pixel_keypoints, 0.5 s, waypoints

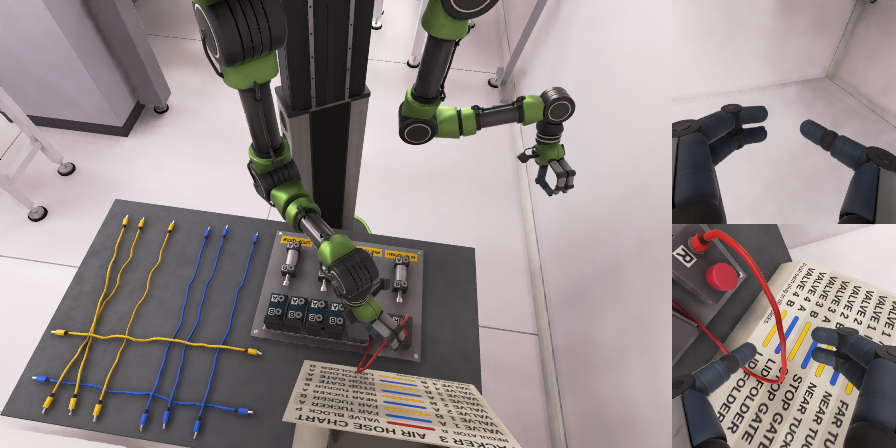R 116 267 867, 52 78 33, 51 2 -86, 54, tips 0 -36 134, 12 35 135, -12 35 135. L 594 -79 1027, 17 99 -3, 1 3 100, 31, tips 0 24 129, 12 -24 130, -12 -24 130. Base. Camera 1073, 2 -51 -86

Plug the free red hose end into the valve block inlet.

R530630512547679507565693515t500502498i500498498m500498498 L709390500711457504724453496t500500500i500500500m500500500 B500500500
